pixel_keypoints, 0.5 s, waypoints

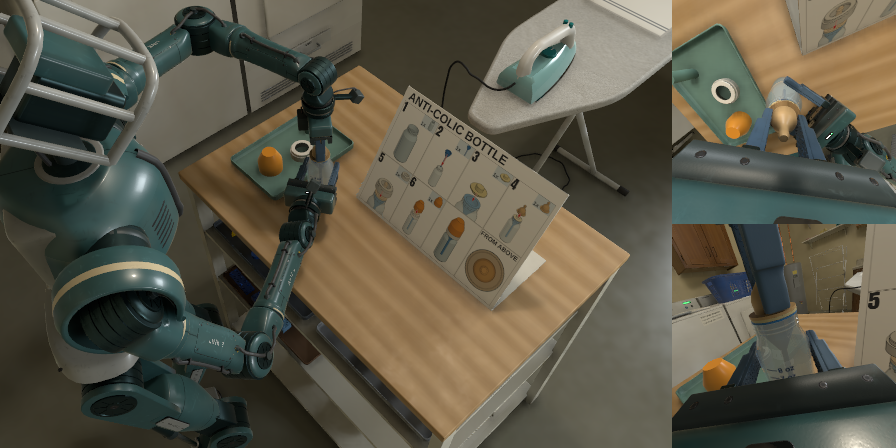R -34 -136 1475, 24 -77 59, 97 19 -15, 60. L -37 -167 1417, 0 60 80, 11 80 -59, 33. Base. Camera 1185, 0 -61 -80

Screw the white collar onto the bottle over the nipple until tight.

R471470500470407500499415501 L482328500484405497482372503 B500500500
